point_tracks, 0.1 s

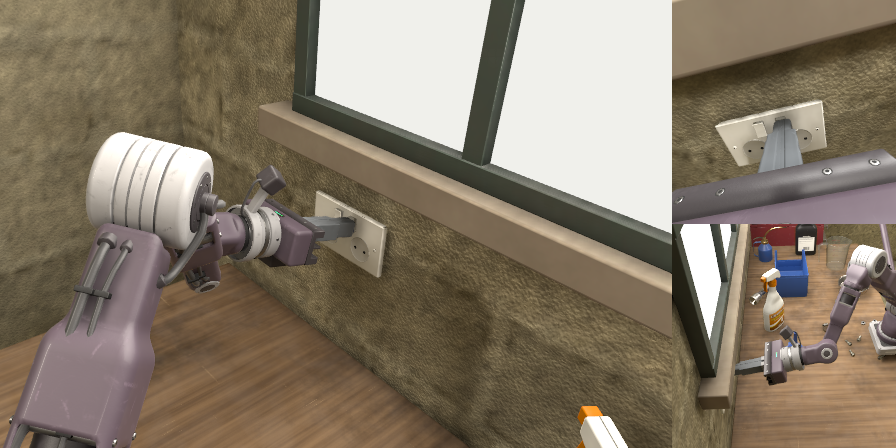R 11 5 842, 70 -4 72, 67 40 -63, 0. Camera 654, 7 -88 -48
0: (279.1, 230.0, 0.756)
1: (338.0, 223.5, 0.848)
2: (347.3, 229.1, 0.836)

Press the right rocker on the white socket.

0: (283.2, 228.4, 0.759)
1: (341.3, 221.8, 0.852)
2: (350.8, 227.4, 0.839)
